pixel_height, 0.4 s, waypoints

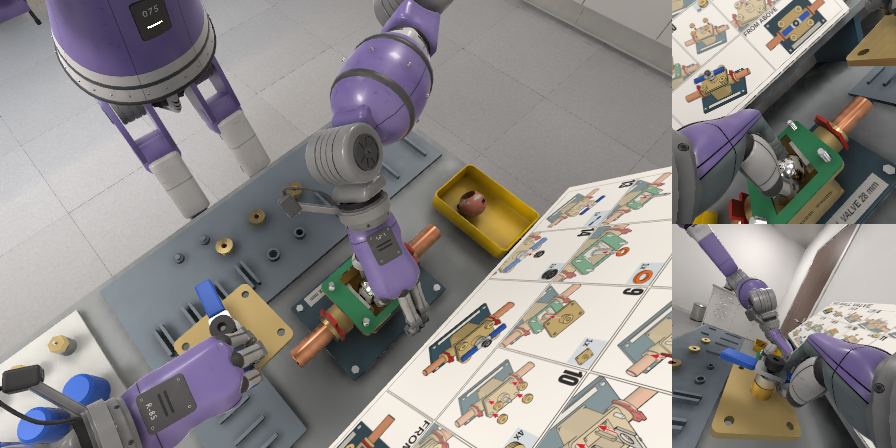R -109 462 86, 30 89 36, 81 -43 39, 0, tips 16 45 121, 24 51 124, 5 41 119, -11 43 56. L 53 555 180, 6 100 -6, -49 9 87, 49, tips 13 -15 124, 17 -51 126, 4 -106 125, -12 -107 122. Base. Camera 605, -2 88 48, 100 2 0

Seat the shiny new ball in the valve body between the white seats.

R245351146501500501500t502526486i493478487m499491493r500501500 L379296049500500500485t501491500i500505499m500501500r500500500 B500500500
